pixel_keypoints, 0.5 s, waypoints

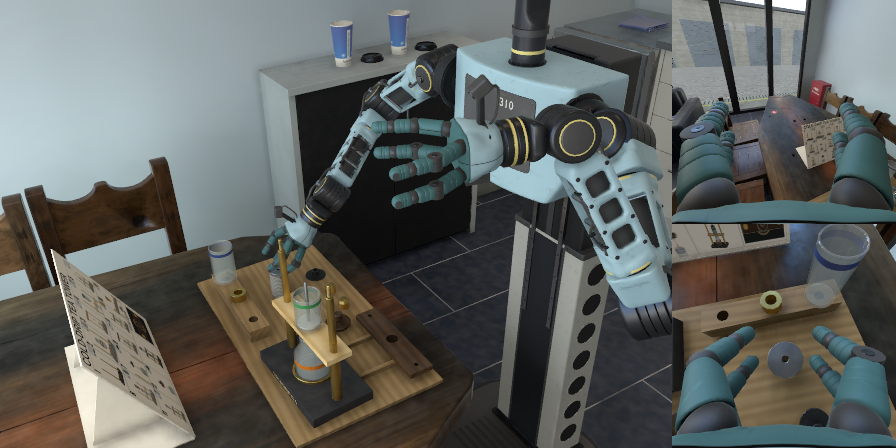R -149 92 1582, -63 74 23, -26 -48 84, 59, tips 18 -38 131, 19 38 131, -19 37 131, -19 -38 131. L 69 -77 798, -99 16 -3, -11 -53 84, 112, tips 19 66 131, 19 -66 131, -19 -66 131, -19 66 131. Base. Camera 992, -6 -86 -51

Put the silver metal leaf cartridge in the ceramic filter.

R467506504440572506435549501t500503500i500497500m500497500r500503500 L649383499i500500500m500500500 B500500500
